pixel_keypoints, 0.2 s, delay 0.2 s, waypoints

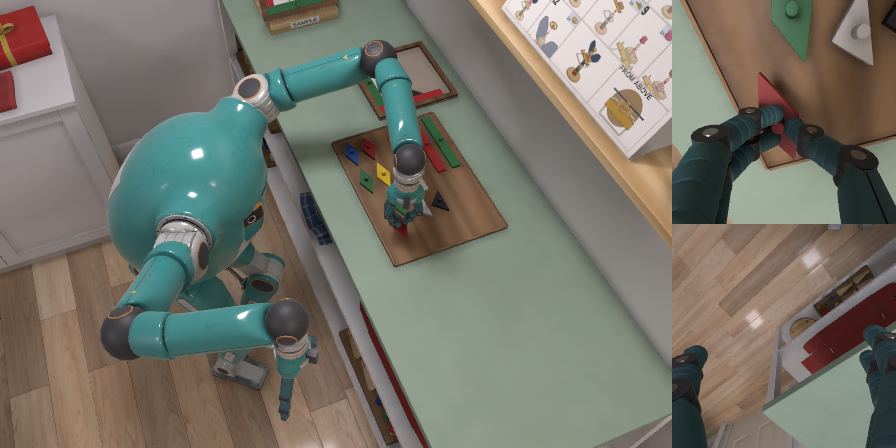R -75 290 1254, 1 57 82, 26 -80 54, 126, tips 0 -75 146, 12 74 147, -12 74 147. L 168 -12 1674, 1 57 82, 100 0 -1, 1, tips 0 8 146, 12 -9 148, -12 -10 147. Base. Camera 1443, -1 -57 -82

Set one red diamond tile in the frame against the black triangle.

R456687500 L571405530570449528565449528t500498500i500502499m500502499 B500500500
